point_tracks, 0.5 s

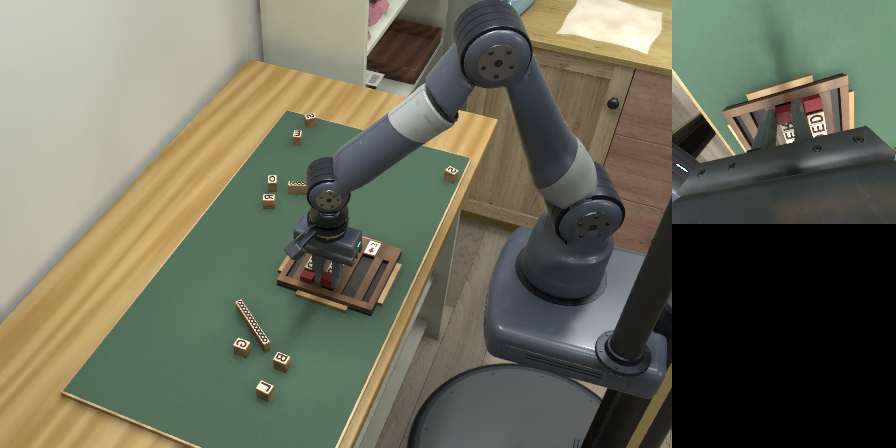R -15 96 1368, -1 71 70, -92 -28 27, 23. Base. Camera 1079, 1 -72 -70
0: (326.8, 229.2, 1.284)
1: (337.6, 279.7, 1.363)
2: (315.9, 272.7, 1.374)
base: (0.000, 0.000, 0.000)

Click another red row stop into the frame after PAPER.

0: (326.5, 234.5, 1.293)
1: (333.8, 283.3, 1.373)
2: (318.8, 278.4, 1.381)
